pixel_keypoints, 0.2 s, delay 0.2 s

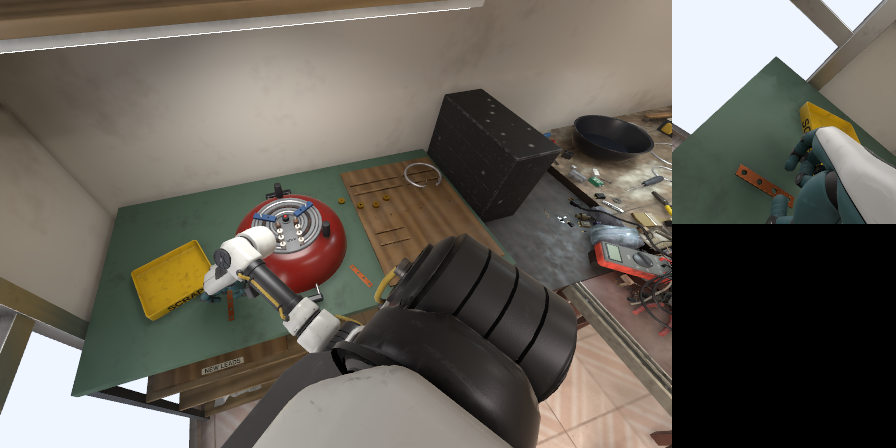R -288 199 745, -6 64 77, -96 17 -21, 17, tips 17 24 106, 17 69 108, 6 43 74, -10 41 63, -21 39 59. Base. Head -51 51. Camera 732, 0 -63 -78

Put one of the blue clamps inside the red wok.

R376526429399568434381568442t500500500i500500500m500500500r500499502l500500500 B500500500
